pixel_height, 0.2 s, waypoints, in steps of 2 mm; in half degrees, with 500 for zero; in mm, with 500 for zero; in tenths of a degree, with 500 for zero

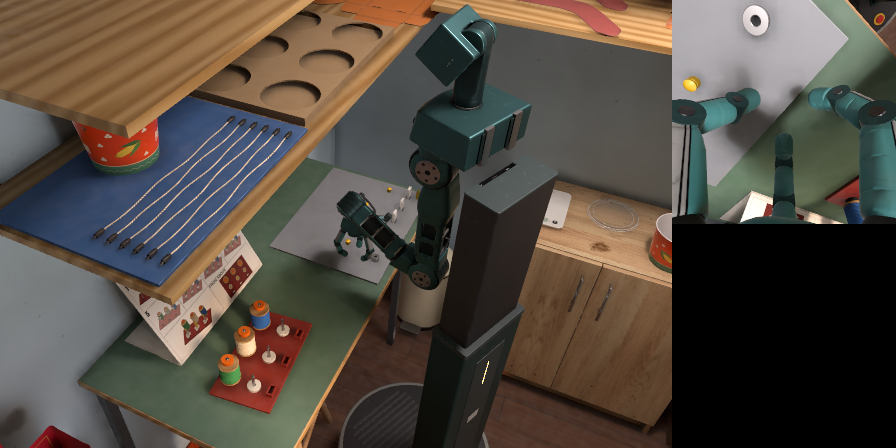R 71 1257 1303, -1 100 0, -32 -1 -95, 49, tips 0 -33 152, 29 16 152, -28 16 152. Base. Camera 2223, 1 66 75, 100 -1 0

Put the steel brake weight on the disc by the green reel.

R366248476500517499501t500500500i501500500m500500500 B500500500
